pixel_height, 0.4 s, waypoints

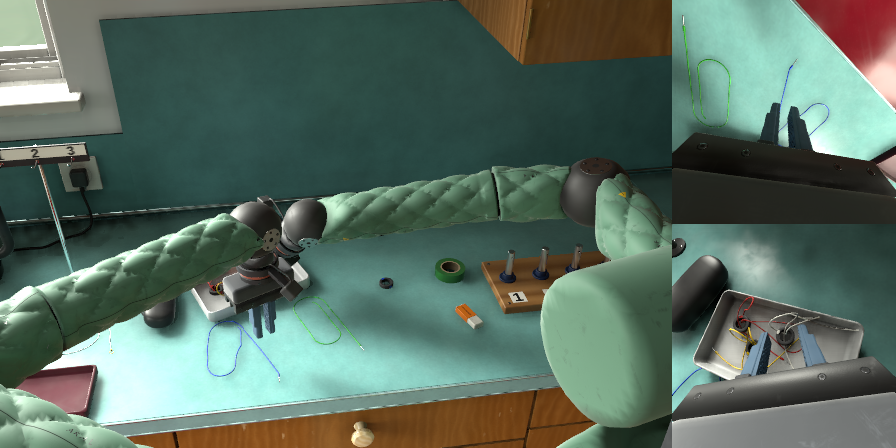R -182 849 1105, -57 74 35, 52 0 86, 39. L -140 812 883, 0 100 0, -85 0 -53, 13. Camera 889, -1 56 83, 100 2 0

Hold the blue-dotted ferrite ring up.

R269248096500499500503 L263327077
